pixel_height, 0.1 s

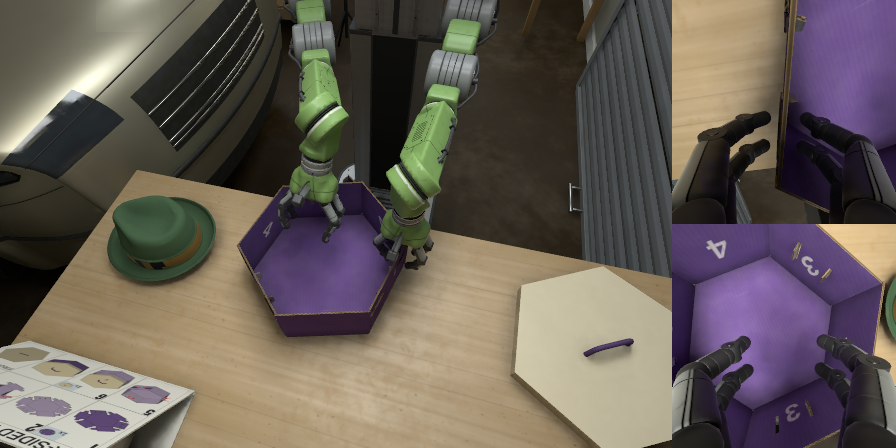R -102 723 478, -19 95 -25, -93 -9 35, 73, tips 19 -45 147, 18 45 147, -18 45 147, -18 -46 147. L 96 781 432, 0 100 0, -90 -1 44, 31, tips 18 25 146, 18 -23 146, -18 -24 146, -18 23 146. Base. Camera 868, -5 83 55, 100 6 0

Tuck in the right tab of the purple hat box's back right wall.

R311219152503518497501t500500500i500500500m500500500r500501500 L402254087500500500493t500498501i500500501m500501501r500499501 B500500500
